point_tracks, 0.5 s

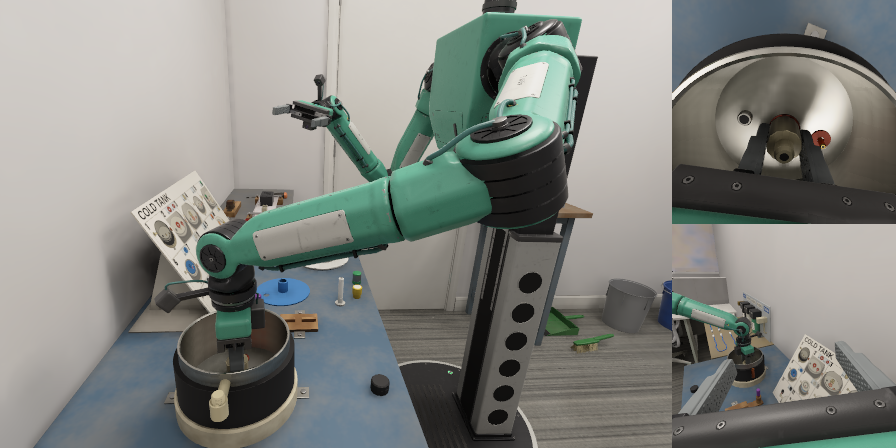R -109 -288 951, -41 36 -84, -89 -36 28, 110. L -159 231 575, -4 95 32, -24 -32 91, 33. Base. Camera 471, 4 -95 -32
0: (314.8, 111.6, 1.051)
1: (315.5, 122.5, 0.932)
2: (273.9, 109.4, 0.969)
10: (232.9, 300.7, 0.536)
11: (237.1, 354.6, 0.599)
12: (236.7, 377.1, 0.551)
base: (0.000, 0.000, 0.000)

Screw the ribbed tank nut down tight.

0: (314.6, 111.8, 1.052)
1: (315.3, 122.5, 0.932)
2: (273.7, 109.5, 0.969)
10: (231.3, 300.0, 0.537)
11: (247.8, 357.8, 0.592)
12: (221.8, 371.5, 0.560)
